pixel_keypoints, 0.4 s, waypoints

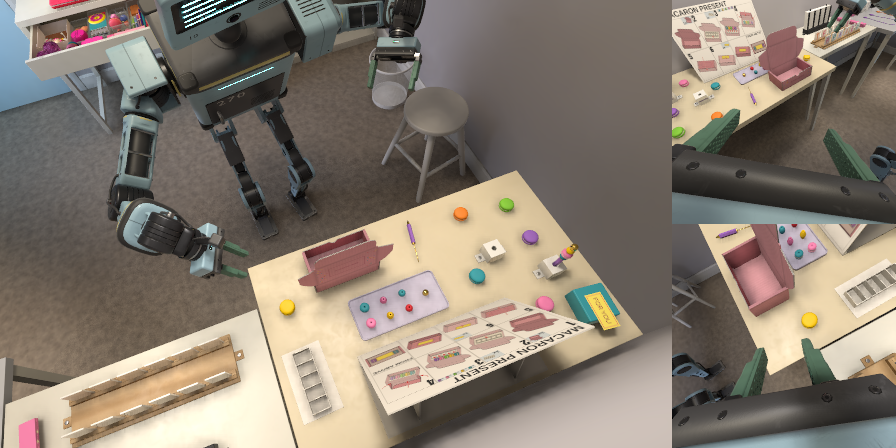R -227 96 922, 61 37 70, 6 86 -51, 46. L 150 -383 1055, -20 98 6, -87 -21 44, 110. Base. Camera 1752, -6 -48 -87

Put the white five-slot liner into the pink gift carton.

R375584503412588510410627511 L562226500
